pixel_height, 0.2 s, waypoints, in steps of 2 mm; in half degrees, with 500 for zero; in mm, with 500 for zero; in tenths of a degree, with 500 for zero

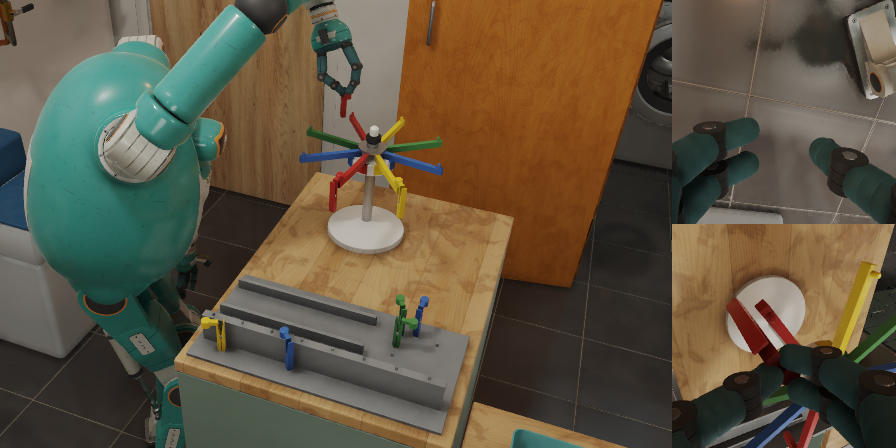R 52 650 1419, 33 87 -38, 88 -43 -21, 0, tips 0 -9 143, 12 5 146, -12 9 145. L -398 1457 1661, -6 100 -8, -17 -8 -98, 30, tips 0 24 146, 12 -23 147, -12 -23 147. Base. Camera 1829, 3 58 81, 100 -5 0

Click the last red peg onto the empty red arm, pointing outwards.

R350100574501504500500t500524486i500473482m500481491 L185289186500501500501t500500500i500500500m500500500 B500499500
